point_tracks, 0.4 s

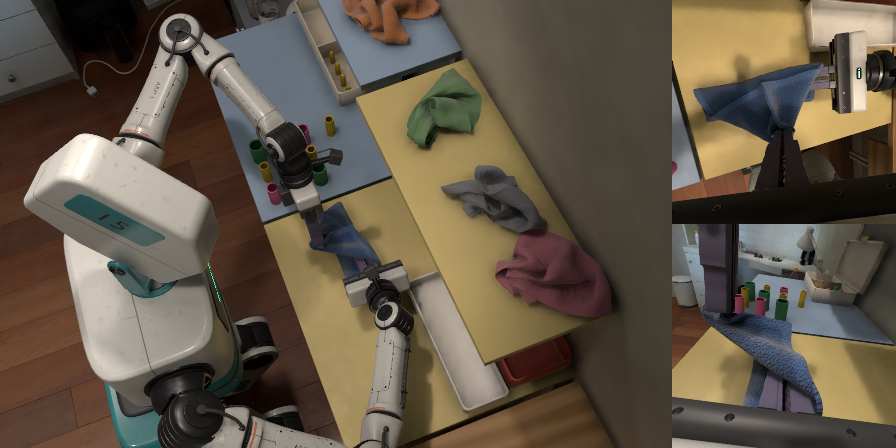R 48 46 1631, -26 -55 79, 94 -32 8, 4. L -40 29 1559, 21 71 67, 31 60 -74, 3. Base. Camera 1515, -9 -47 -88
0: (372.4, 276.5, 1.535)
1: (351.3, 245.5, 1.630)
2: (361.6, 242.0, 1.632)
10: (302.8, 195.2, 1.479)
11: (317.6, 240.0, 1.551)
12: (314.5, 233.3, 1.568)
base: (0.000, 0.000, 0.000)

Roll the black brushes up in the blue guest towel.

0: (372.8, 276.4, 1.535)
1: (351.6, 245.4, 1.629)
2: (362.6, 241.7, 1.631)
10: (302.8, 195.0, 1.478)
11: (317.2, 239.4, 1.551)
12: (314.5, 233.6, 1.566)
